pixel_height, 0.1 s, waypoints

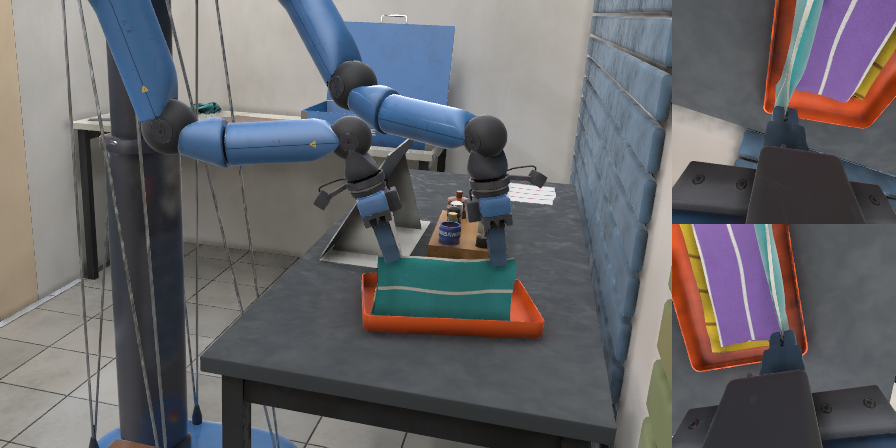R 115 423 1217, 37 93 -1, -3 0 -100, 2. L 308 423 1214, 20 98 -1, 2 0 100, 2. Base. Camera 568, 1 29 96, 100 -4 0

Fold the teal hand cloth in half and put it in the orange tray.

R390258132500502500498 L496262132500503499499 B499501500
